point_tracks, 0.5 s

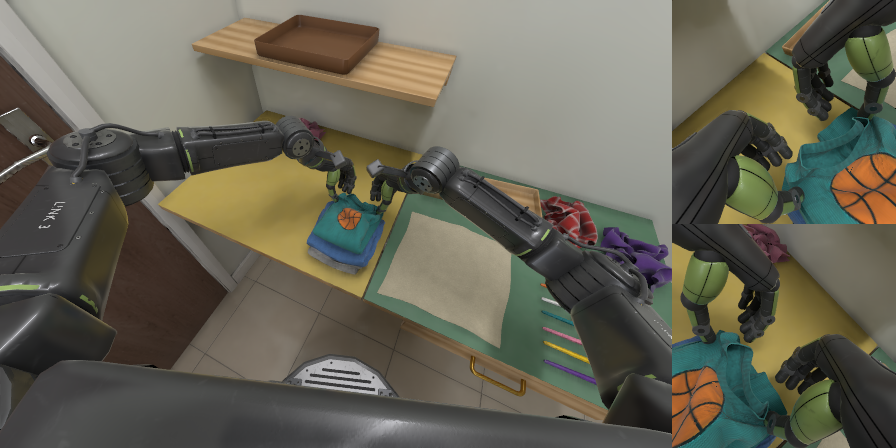R 108 -54 660, -22 63 74, -10 -77 63, 33, tips 15 23 124, 21 70 125, 4 71 126, -12 71 122, -27 73 109. L 16 -83 679, 9 72 69, -67 56 -49, 32, tips 15 -23 125, 21 -70 125, 4 -70 125, -12 -71 121, -28 -73 109. Base. Head 6 54. Camera 601, 0 -58 -81
0: (394.6, 165.3, 0.571)
1: (378.4, 209.7, 0.644)
2: (374.3, 195.1, 0.677)
3: (0.015, 0.023, 0.124)
4: (0.021, 0.070, 0.125)
5: (0.004, 0.071, 0.126)
6: (-0.012, 0.071, 0.122)
7: (-0.027, 0.073, 0.109)
10: (336.8, 151.3, 0.596)
11: (334.3, 197.1, 0.666)
12: (347.1, 187.4, 0.692)
13: (0.015, -0.023, 0.125)
14: (0.021, -0.070, 0.125)
15: (0.004, -0.070, 0.125)
16: (-0.012, -0.071, 0.121)
17: (-0.028, -0.073, 0.109)
base: (0.000, 0.000, 0.000)
head: (0.103, 0.948)

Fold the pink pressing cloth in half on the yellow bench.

0: (396.4, 161.4, 0.582)
1: (380.0, 205.6, 0.654)
2: (375.3, 191.6, 0.687)
5: (0.004, 0.071, 0.125)
6: (-0.012, 0.071, 0.121)
10: (340.1, 148.1, 0.605)
11: (337.3, 193.6, 0.675)
12: (349.8, 184.2, 0.700)
13: (0.015, -0.023, 0.124)
14: (0.021, -0.071, 0.125)
17: (-0.027, -0.073, 0.109)
head: (0.105, 0.948)
